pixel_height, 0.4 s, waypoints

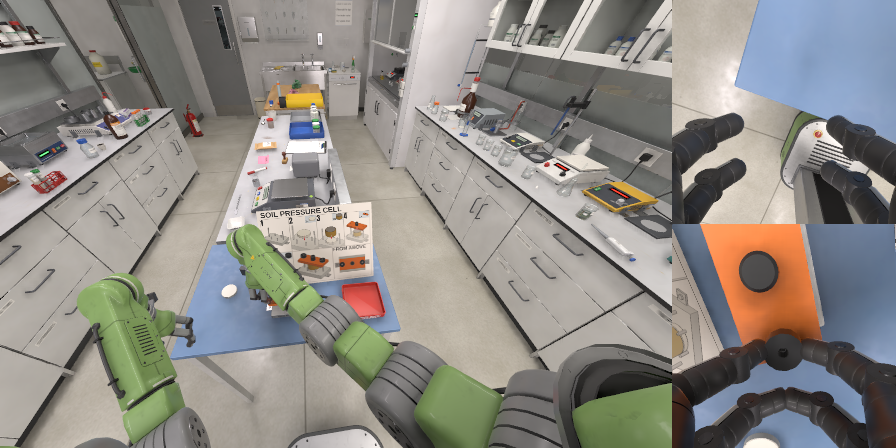R -231 681 393, 0 100 0, -11 0 -99, 19, tips 19 -17 145, 18 17 146, -18 5 141, -18 -4 141. L -447 666 230, 1 100 0, 90 0 44, 56, tips 18 37 147, 18 -36 146, -18 -36 146, -18 36 146. Base. Camera 775, 0 68 73, 100 0 0

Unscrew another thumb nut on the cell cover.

R266295096500391500486t500539475i500447458m500462468r500538468 L174342109500500500501t500500500i500500500m500500500r500500500 B500500500
